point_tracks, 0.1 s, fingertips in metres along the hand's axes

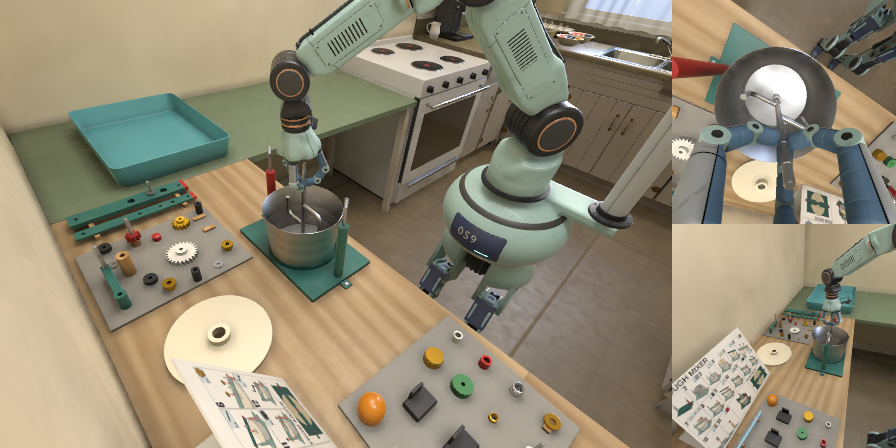R -75 -90 801, 4 73 68, 68 47 -56, 5, tips 0 -13 132, 7 8 131, -6 5 130. Base. Camera 661, 7 -76 -64
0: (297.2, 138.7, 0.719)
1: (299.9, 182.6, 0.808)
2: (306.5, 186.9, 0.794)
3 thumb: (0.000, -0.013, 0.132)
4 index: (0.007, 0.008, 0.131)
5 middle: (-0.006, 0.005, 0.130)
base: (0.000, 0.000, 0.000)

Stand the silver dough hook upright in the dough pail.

0: (297.2, 140.9, 0.723)
1: (300.5, 184.7, 0.810)
2: (305.8, 188.3, 0.798)
3 thumb: (0.000, 0.000, 0.121)
4 index: (-0.002, -0.005, 0.120)
5 middle: (-0.001, 0.001, 0.127)
